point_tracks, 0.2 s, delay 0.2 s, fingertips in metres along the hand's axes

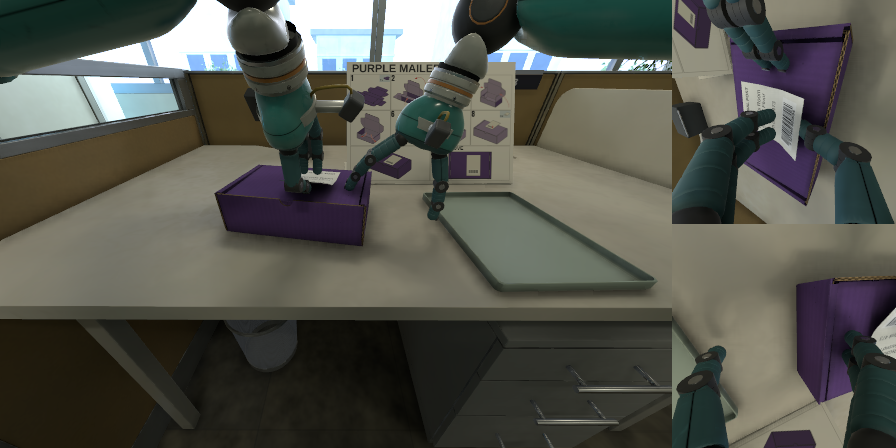R 96 -47 377, -30 77 56, -93 -36 -1, 126, tips 0 -75 146, 12 74 146, -12 74 146. L -44 -76 351, 8 45 89, -15 89 -43, 20, tips 0 20 145, 12 -17 147, -12 -17 147. Base. Head 0 32. Camera 221, 0 -85 -53
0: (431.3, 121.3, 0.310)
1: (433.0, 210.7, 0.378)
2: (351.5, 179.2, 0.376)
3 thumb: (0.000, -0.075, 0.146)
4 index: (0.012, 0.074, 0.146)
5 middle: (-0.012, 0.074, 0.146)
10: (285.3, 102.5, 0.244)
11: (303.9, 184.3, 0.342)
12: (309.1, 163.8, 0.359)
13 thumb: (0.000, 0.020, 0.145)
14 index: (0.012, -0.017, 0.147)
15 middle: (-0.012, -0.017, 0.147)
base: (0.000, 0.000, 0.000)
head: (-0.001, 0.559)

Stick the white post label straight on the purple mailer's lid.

0: (428.8, 125.6, 0.314)
1: (431.4, 212.4, 0.379)
2: (354.6, 185.3, 0.380)
3 thumb: (0.000, -0.076, 0.145)
4 index: (0.012, 0.070, 0.148)
5 middle: (-0.012, 0.065, 0.150)
10: (282.7, 102.4, 0.239)
11: (302.4, 185.0, 0.337)
12: (307.5, 165.2, 0.354)
13 thumb: (0.000, 0.018, 0.145)
